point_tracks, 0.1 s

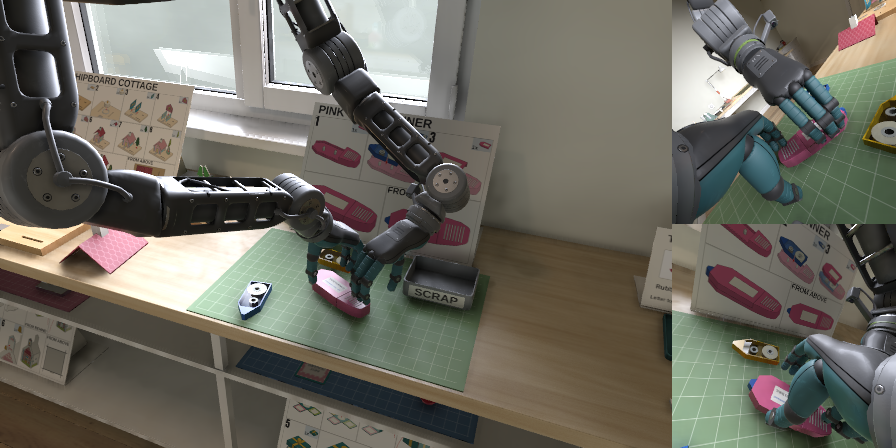R -12 87 969, -9 82 56, 76 -31 57, 65, tips 15 7 125, 21 87 126, 4 87 125, -12 87 122. L 72 117 931, -17 91 39, 82 -9 56, 64, tips 15 -8 125, 21 -86 126, 4 -86 125, -12 -87 122. Base. Camera 593, 2 -87 -48
0: (334.4, 216.0, 0.902)
1: (311.3, 276.7, 0.945)
2: (345.5, 260.8, 0.993)
3: (0.015, 0.007, 0.125)
4: (0.021, 0.087, 0.126)
5: (0.004, 0.087, 0.125)
6: (-0.012, 0.087, 0.122)
10: (388.1, 227.7, 0.884)
11: (391.8, 283.5, 0.954)
12: (356.0, 290.7, 0.907)
13: (0.015, -0.008, 0.125)
14: (0.021, -0.086, 0.126)
15: (0.004, -0.086, 0.125)
16: (-0.012, -0.087, 0.122)
base: (0.000, 0.000, 0.000)

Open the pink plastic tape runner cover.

0: (334.3, 219.0, 0.905)
1: (312.3, 278.9, 0.949)
2: (344.5, 263.8, 0.995)
3: (0.015, 0.011, 0.125)
4: (0.021, 0.082, 0.126)
5: (0.004, 0.082, 0.125)
6: (-0.012, 0.082, 0.122)
10: (386.3, 228.6, 0.889)
11: (390.3, 284.0, 0.959)
12: (354.4, 291.3, 0.912)
13: (0.015, -0.007, 0.125)
14: (0.021, -0.087, 0.126)
